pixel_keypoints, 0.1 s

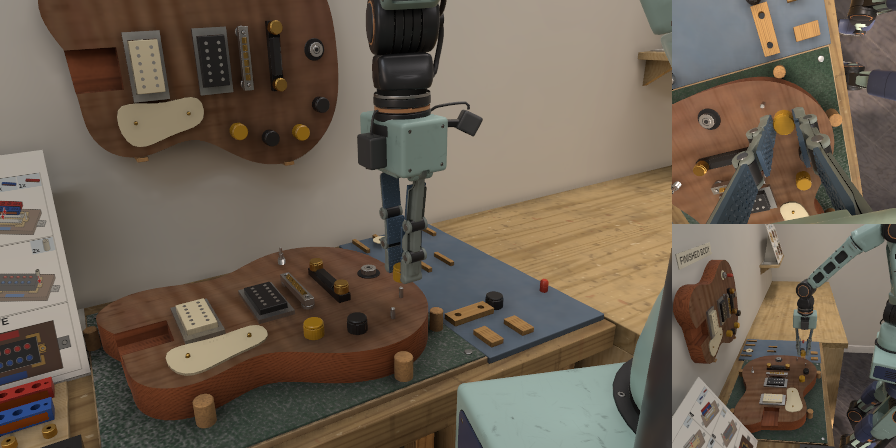R 84 45 674, 5 93 37, 44 31 -84, 24. Base. Camera 412, -5 -93 -36

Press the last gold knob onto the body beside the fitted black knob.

R555432477549564473564581483 B500500500
